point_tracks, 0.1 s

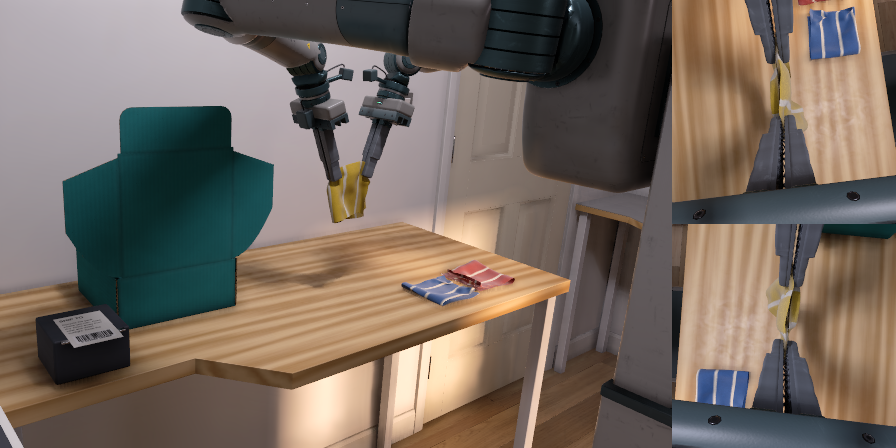R 67 -118 1446, -32 95 6, -57 -23 79, 3. L -5 -108 1393, 22 86 46, 64 23 -73, 3. Base. Camera 547, 6 -96 -27
0: (382.2, 119.0, 1.440)
1: (368.2, 171.3, 1.437)
2: (362.0, 169.5, 1.455)
10: (319.8, 120.8, 1.338)
11: (336.1, 173.9, 1.384)
12: (329.1, 172.0, 1.401)
base: (0.000, 0.000, 0.000)

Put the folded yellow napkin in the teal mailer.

0: (379.7, 115.4, 1.443)
1: (364.8, 167.3, 1.442)
2: (359.4, 165.8, 1.458)
10: (317.1, 116.8, 1.341)
11: (333.7, 169.9, 1.387)
12: (326.0, 167.9, 1.406)
